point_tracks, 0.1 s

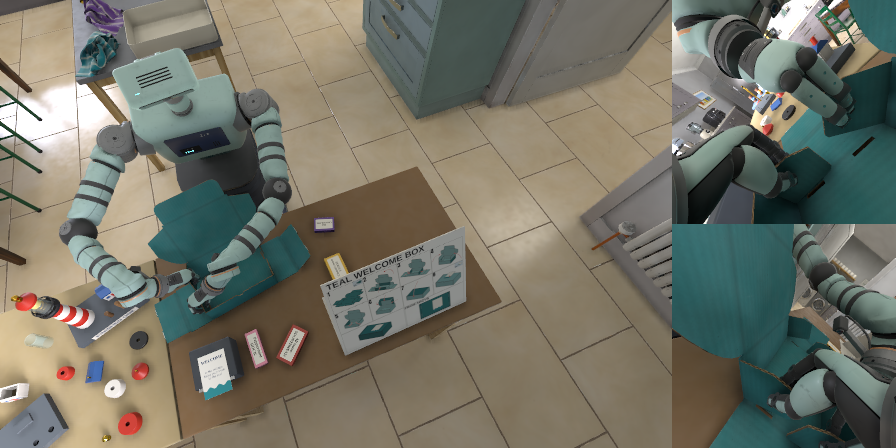R -462 182 1090, 2 35 94, 87 -46 15, 0, tips 15 33 104, 17 43 104, 4 43 106. L -414 257 1062, -8 57 82, 82 -43 38, 0, tips 10 -32 104, 18 -43 104, 3 -43 105. Base. Camera 1878, -4 -45 -89
0: (173.6, 271.9, 0.977)
1: (188.0, 281.4, 1.088)
2: (193.8, 278.3, 1.091)
3: (0.015, 0.033, 0.104)
4: (0.017, 0.043, 0.104)
5: (0.004, 0.043, 0.106)
10: (192.4, 289.8, 0.964)
11: (205.6, 303.7, 1.066)
12: (199.4, 307.1, 1.058)
13: (0.010, -0.032, 0.104)
14: (0.018, -0.043, 0.104)
15: (0.003, -0.043, 0.105)
base: (0.000, 0.000, 0.000)

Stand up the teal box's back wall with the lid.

0: (175.1, 274.2, 0.981)
1: (189.2, 283.7, 1.091)
2: (195.1, 280.7, 1.095)
3: (0.014, 0.050, 0.097)
4: (0.017, 0.034, 0.100)
5: (0.004, 0.035, 0.101)
10: (191.9, 289.6, 0.964)
11: (205.0, 303.2, 1.067)
12: (198.8, 306.6, 1.059)
13: (0.015, -0.048, 0.097)
14: (0.017, -0.034, 0.100)
15: (0.004, -0.035, 0.101)
